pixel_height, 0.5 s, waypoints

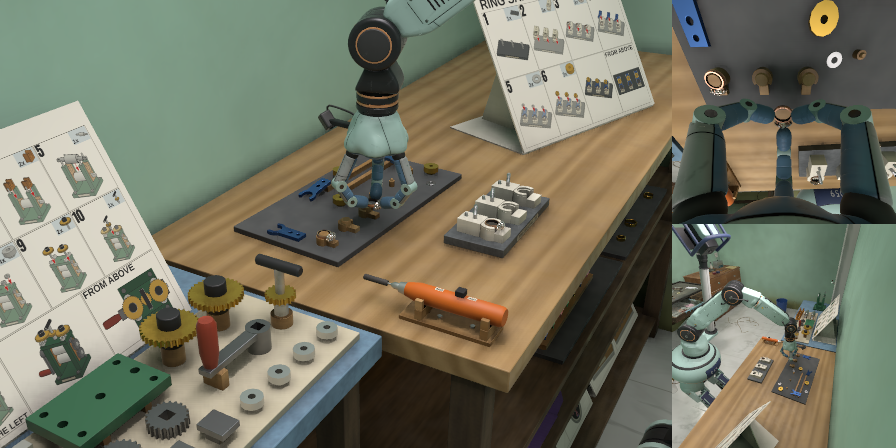R 48 533 1100, -2 100 1, 92 1 40, 21, tips 0 -20 132, 16 9 132, -16 9 133. Base. Camera 584, -1 46 89, 100 2 0

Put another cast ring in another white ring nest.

R491186071500498499485t500503498i496498498m506497497 B500500500
